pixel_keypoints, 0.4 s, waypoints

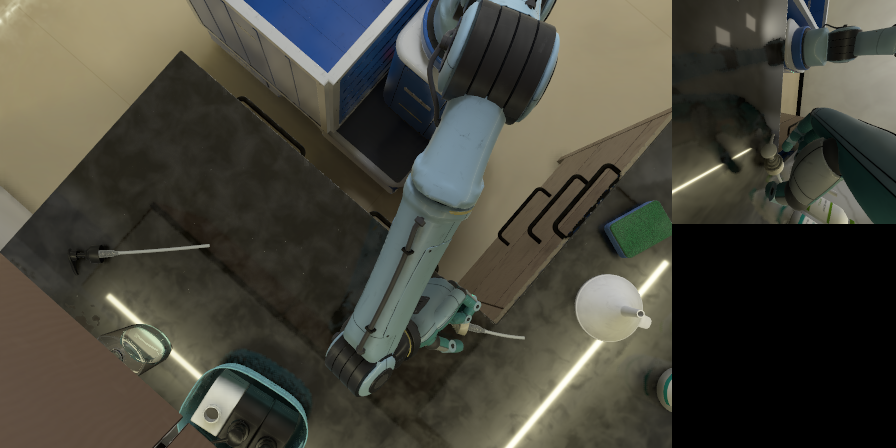R 205 164 1119, 66 39 64, 26 -92 29, 34, tips 18 20 148, 18 92 149, 7 52 88, -12 48 79, -25 46 71. Camera 1161, 0 -5 -100

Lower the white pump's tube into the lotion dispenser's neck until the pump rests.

R582613508620668508626626506t500501500i500500500m500500500r500500501l501500500
